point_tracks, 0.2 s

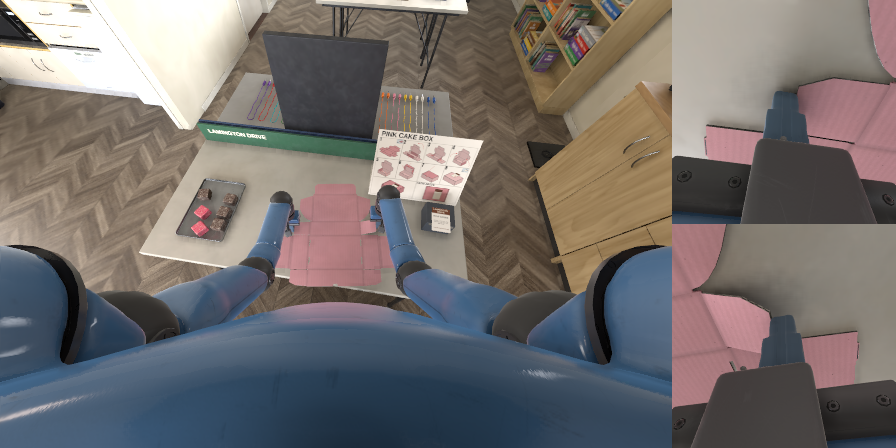R 185 3 981, 1 45 89, 100 -1 -1, 0. L -199 20 1009, -1 46 89, 100 0 1, 0. Base. Head 0 63. Camera 920, 0 -45 -89
0: (382.1, 209.7, 0.874)
1: (375.0, 223.6, 0.981)
2: (379.6, 223.6, 0.981)
10: (285.9, 214.2, 0.902)
11: (293.1, 227.3, 1.009)
12: (288.6, 227.3, 1.009)
base: (0.000, 0.000, 0.000)
head: (0.000, 1.100)

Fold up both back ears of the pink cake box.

0: (377.3, 207.1, 0.857)
1: (370.3, 221.6, 0.964)
2: (375.0, 221.6, 0.964)
10: (286.5, 214.3, 0.905)
11: (293.8, 227.4, 1.012)
12: (289.4, 227.4, 1.011)
